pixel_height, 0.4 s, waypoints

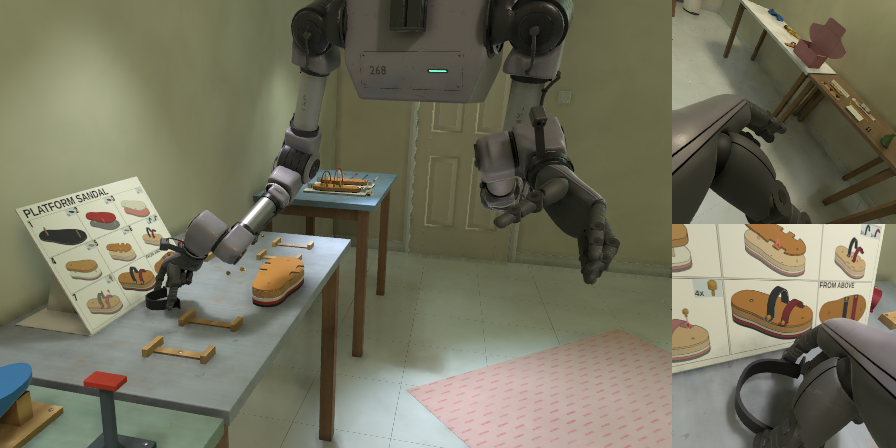R -393 501 1142, -25 95 -18, -53 2 85, 45, tips 15 4 124, 24 85 126, 5 45 63, -12 43 56, -28 40 51. L 265 174 608, -65 45 -61, -74 -20 64, 96, tips 15 12 123, 26 -105 124, 5 -106 125, -16 -106 122, -40 -102 103. Base. Camera 526, 1 26 97, 100 -3 0

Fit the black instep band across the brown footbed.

R170296024499472500485t503518499i499482498m500500500r500499501l500500500 L546237353 B499500500
